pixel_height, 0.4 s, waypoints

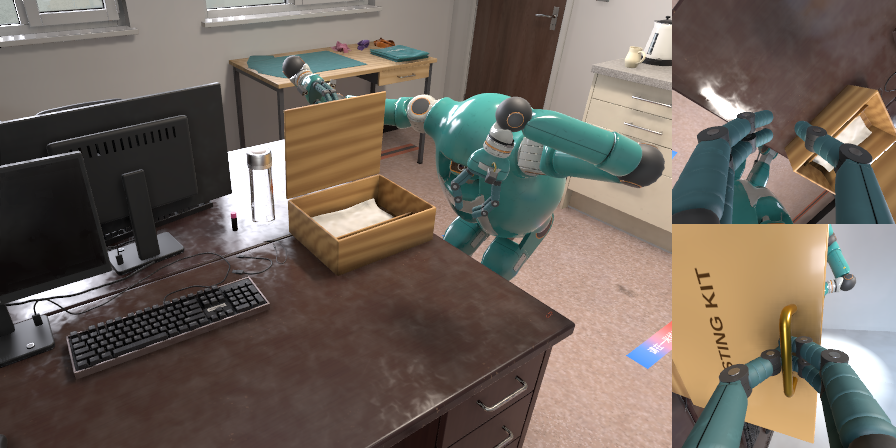R -3 465 1428, 53 33 -78, 18 -94 -28, 0, tips 0 0 144, 12 2 146, -12 3 145. L 312 566 1041, -25 97 6, -94 -26 24, 23, tips 0 21 145, 12 -20 146, -12 -20 146. Base. Camera 810, 0 51 86, 100 -1 0

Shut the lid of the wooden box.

R340113346508500506500t500518488i500484492m500487493 L467206244500500500501t500499500i500500500m500500500 B500500500
